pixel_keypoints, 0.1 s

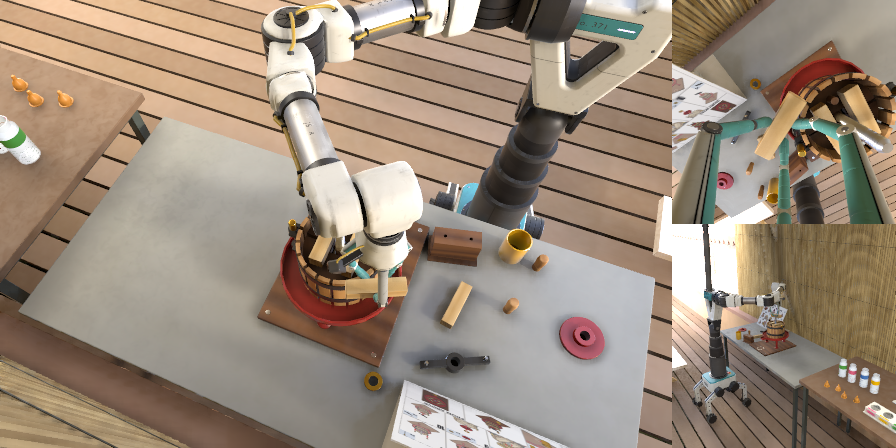R 72 104 870, 2 48 88, -6 -88 48, 31, tips 0 -27 199, 16 10 199, -16 10 199. Base. Camera 1091, -2 -48 -88

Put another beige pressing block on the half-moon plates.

R507512507504570511509545502t500505499i499497499m500496499 B500500500
